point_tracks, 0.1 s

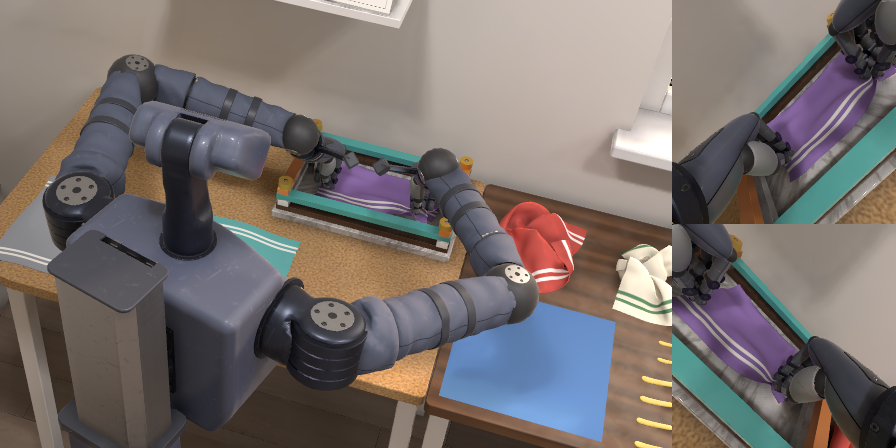R 161 -38 1978, -7 70 71, 6 -71 70, 0, tips 14 38 125, 21 50 126, 3 50 125, -13 47 122, -27 49 110. L -16 -82 2006, -7 70 71, -49 60 -63, 0, tips 14 -46 123, 22 -50 125, 5 -48 125, -12 -47 122, -28 -49 109. Base. Camera 2144, 8 -72 -69
0: (423.5, 159.1, 1.893)
1: (415.5, 207.4, 1.971)
2: (415.5, 200.4, 1.985)
3: (0.014, 0.038, 0.125)
4: (0.021, 0.050, 0.126)
5: (0.003, 0.050, 0.125)
6: (-0.013, 0.047, 0.122)
7: (-0.027, 0.049, 0.110)
10: (331.1, 137.4, 1.921)
11: (324.9, 185.4, 2.000)
12: (329.8, 179.8, 2.012)
13: (0.014, -0.046, 0.123)
14: (0.022, -0.050, 0.125)
15: (0.005, -0.048, 0.125)
16: (-0.012, -0.047, 0.122)
17: (-0.028, -0.049, 0.109)
base: (0.000, 0.000, 0.000)

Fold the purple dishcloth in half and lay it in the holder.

0: (424.6, 154.4, 1.887)
1: (416.6, 203.0, 1.966)
2: (416.6, 196.1, 1.980)
3: (0.018, 0.069, 0.110)
4: (0.019, 0.032, 0.118)
5: (0.005, 0.041, 0.121)
6: (-0.013, 0.048, 0.122)
7: (-0.027, 0.050, 0.109)
10: (331.7, 132.5, 1.915)
11: (325.4, 180.9, 1.994)
12: (330.3, 175.2, 2.006)
13: (0.018, -0.071, 0.111)
14: (0.019, -0.034, 0.119)
15: (0.005, -0.042, 0.121)
